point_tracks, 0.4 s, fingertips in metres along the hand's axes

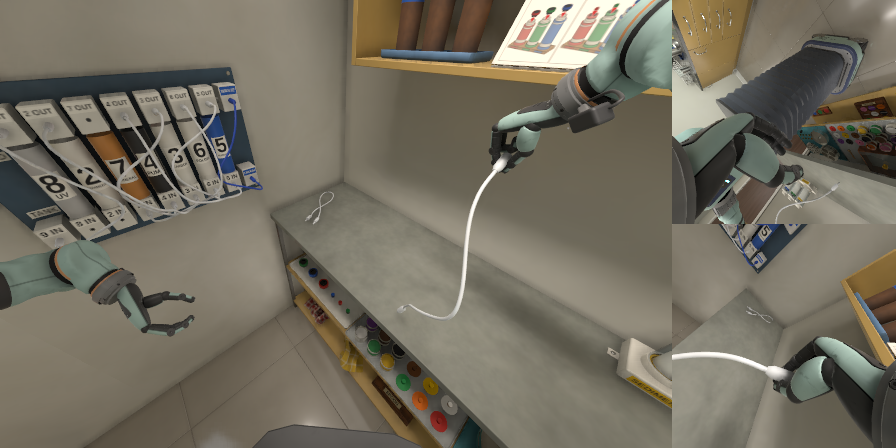R 285 -97 385, 16 71 69, -43 -58 69, 0, tips 9 36 102, 15 41 103, 5 37 53. L -310 179 470, 83 7 55, -18 -90 39, 25, tips 13 -20 104, 18 -59 105, 3 -58 105. Base. Head 4 38. Camera 1504, 0 -77 -64
0: (531.3, 88.1, 0.303)
1: (506.1, 168.7, 0.378)
2: (495.2, 164.1, 0.392)
3 thumb: (0.009, 0.036, 0.102)
4 index: (0.015, 0.041, 0.103)
5 middle: (0.005, 0.037, 0.053)
10: (107.8, 317.7, 0.404)
11: (188.0, 297.3, 0.479)
12: (186.4, 320.1, 0.461)
13 thumb: (0.013, -0.020, 0.104)
14 index: (0.018, -0.059, 0.105)
15 middle: (0.003, -0.058, 0.105)
base: (0.000, 0.000, 0.000)
head: (0.069, 0.662)

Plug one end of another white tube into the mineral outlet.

0: (531.5, 89.5, 0.303)
1: (506.3, 169.7, 0.379)
2: (495.3, 165.0, 0.393)
3 thumb: (0.017, 0.057, 0.092)
4 index: (0.019, 0.022, 0.092)
10: (107.7, 317.8, 0.404)
11: (188.0, 297.4, 0.479)
12: (186.3, 320.1, 0.461)
13 thumb: (0.012, -0.020, 0.104)
14 index: (0.017, -0.059, 0.105)
